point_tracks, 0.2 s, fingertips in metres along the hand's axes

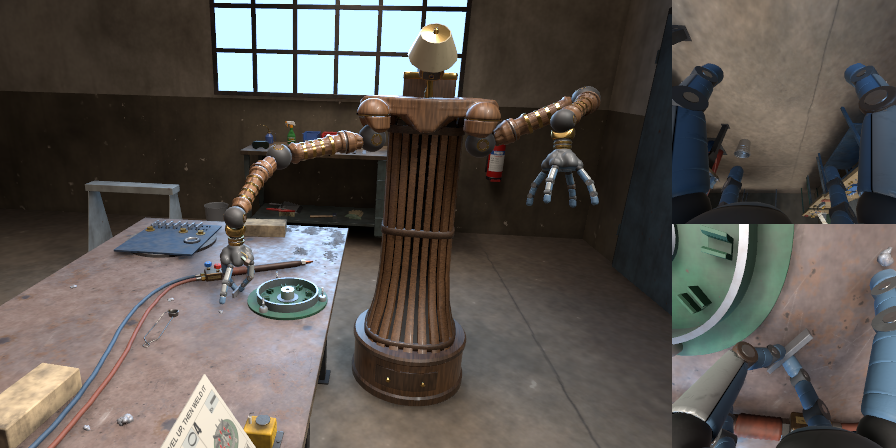R -377 244 1799, -2 95 31, -97 -9 22, 1, tips 0 -10 178, 133 0 167, 0 10 179, -133 0 168. L 788 -81 1636, -4 100 -2, 73 4 68, 195, tips 0 110 179, 110 0 179, 0 -110 179, -110 0 179. Base. Camera 1571, 3 -95 -31
0: (236.0, 257.4, 1.762)
1: (239.8, 286.6, 1.797)
2: (234.8, 286.0, 1.801)
3 thumb: (0.000, -0.010, 0.178)
4 index: (0.133, 0.000, 0.167)
5 middle: (0.000, 0.010, 0.179)
6 ring: (-0.133, 0.000, 0.168)
10: (560.8, 165.9, 1.638)
11: (571.7, 202.2, 1.709)
12: (546.6, 197.6, 1.563)
13 thumb: (0.000, 0.110, 0.179)
14 index: (0.110, 0.000, 0.179)
15 middle: (0.000, -0.110, 0.179)
16 ring: (-0.110, 0.000, 0.179)
base: (0.000, 0.000, 0.000)

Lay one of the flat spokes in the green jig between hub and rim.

0: (236.0, 257.0, 1.761)
1: (239.7, 286.2, 1.796)
2: (234.9, 285.6, 1.801)
3 thumb: (0.000, 0.014, 0.160)
4 index: (0.125, 0.000, 0.172)
5 middle: (0.000, -0.027, 0.149)
6 ring: (-0.127, 0.000, 0.171)
10: (560.8, 165.9, 1.638)
11: (571.7, 202.2, 1.709)
12: (546.6, 197.7, 1.563)
